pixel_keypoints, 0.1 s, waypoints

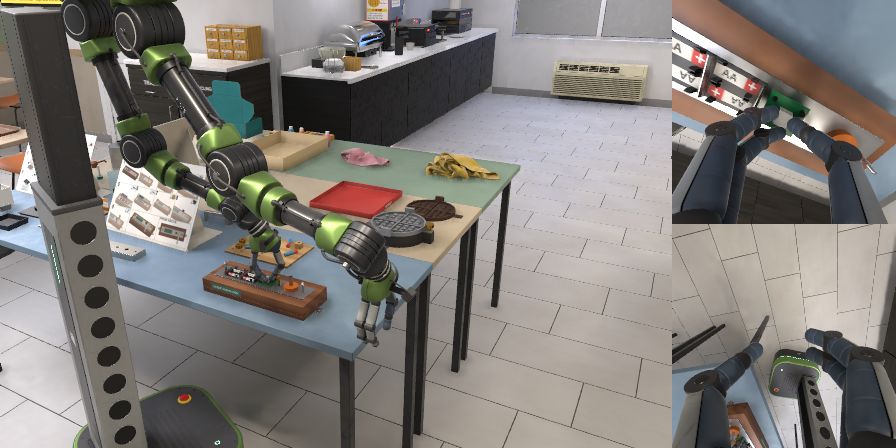R 89 223 1236, 2 92 40, -58 34 -74, 46, tips 0 -32 145, 12 31 147, -12 31 147. L -200 154 1733, 2 91 41, 100 2 -9, 4, tips 0 12 145, 12 -14 147, -12 -4 145. Base. Camera 902, -2 -92 -40

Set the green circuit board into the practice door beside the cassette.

R542582500550645502532670498t500501500i500499500m500500500 L428522501434577500428577500t500499500i500501500m500501500 B500500500
